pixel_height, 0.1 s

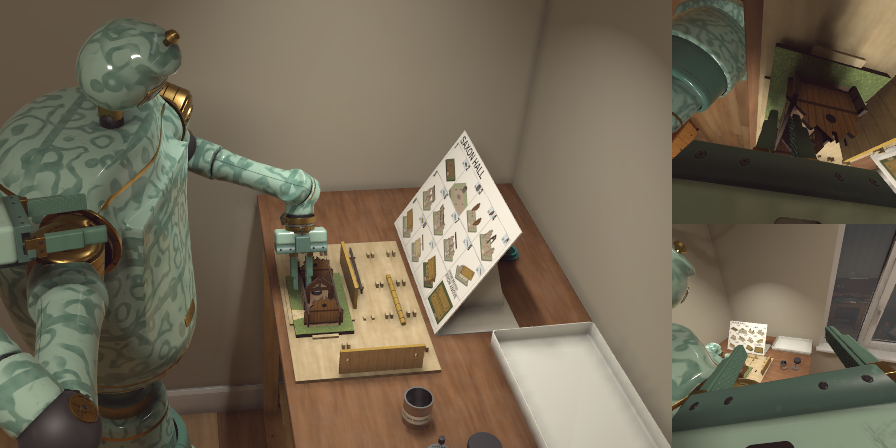R -288 652 931, 90 8 43, 44 -20 -88, 110. L -19 1224 1527, 7 91 -42, 99 0 16, 18. Base. Camera 1276, 3 57 82, 100 -5 0

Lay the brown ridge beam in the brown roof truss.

R085217624 L301274077 B500500500
